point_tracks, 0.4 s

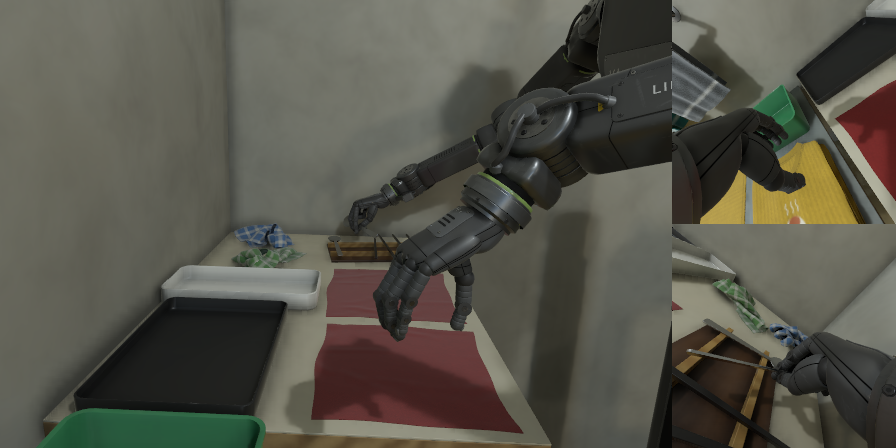R 58 17 1317, -32 94 12, -95 -32 -4, 0, tips 12 42 102, 19 41 104, 5 42 104, -8 36 47, -18 35 43. L 87 94 475, -2 97 24, 99 -1 12, 50, tips 12 -8 104, 18 -71 106, 3 -71 105, -10 -71 102, -23 -73 92. Base. Camera 373, 2 -97 -24
0: (371.2, 187.2, 1.302)
1: (359.9, 230.4, 1.317)
2: (352.9, 228.0, 1.316)
3: (0.012, 0.042, 0.102)
4: (0.019, 0.041, 0.104)
5: (0.005, 0.042, 0.104)
6: (-0.008, 0.036, 0.047)
7: (-0.018, 0.035, 0.043)
10: (432.8, 198.1, 0.447)
11: (459.3, 318.1, 0.479)
12: (389.3, 320.5, 0.471)
13: (0.012, -0.008, 0.104)
14: (0.018, -0.071, 0.106)
15: (0.003, -0.071, 0.105)
16: (-0.010, -0.071, 0.102)
17: (-0.023, -0.073, 0.092)
base: (0.000, 0.000, 0.000)

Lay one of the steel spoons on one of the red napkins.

0: (373.0, 186.7, 1.276)
1: (361.4, 230.8, 1.292)
2: (354.3, 228.4, 1.291)
3: (0.016, 0.063, 0.090)
4: (0.016, 0.029, 0.098)
5: (0.004, 0.032, 0.098)
7: (-0.018, 0.034, 0.043)
10: (432.9, 198.1, 0.447)
11: (459.4, 318.2, 0.479)
12: (389.3, 320.5, 0.471)
15: (0.003, -0.070, 0.105)
